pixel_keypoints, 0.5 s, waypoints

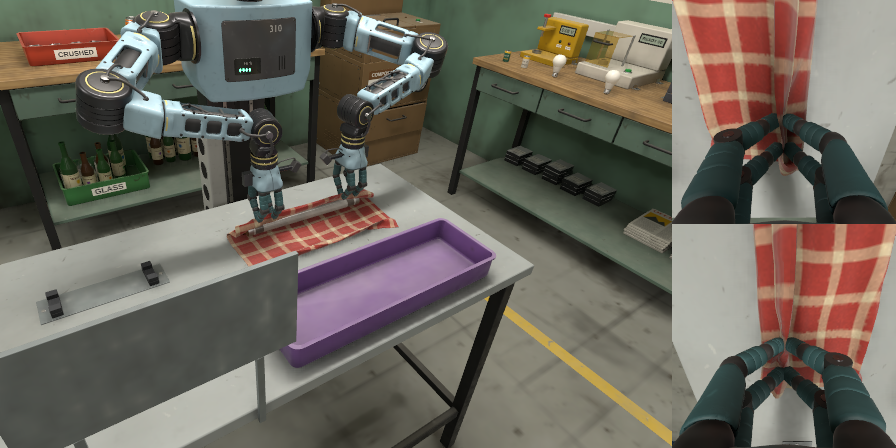R -169 -24 1106, -6 82 57, 55 50 -67, 0, tips 19 -6 131, 19 8 132, -19 4 132, -19 -5 131. L 32 -87 1218, -7 82 56, -55 -50 67, 0, tips 18 5 132, 19 -10 132, -19 -8 133, -19 7 133. Base. Camera 673, 6 -82 -56

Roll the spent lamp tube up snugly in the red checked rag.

R432438503t500523486i500467479m500468476r500531478 L518407502512464502516469502t500477486i500533479m500533477r500465476 B500500500
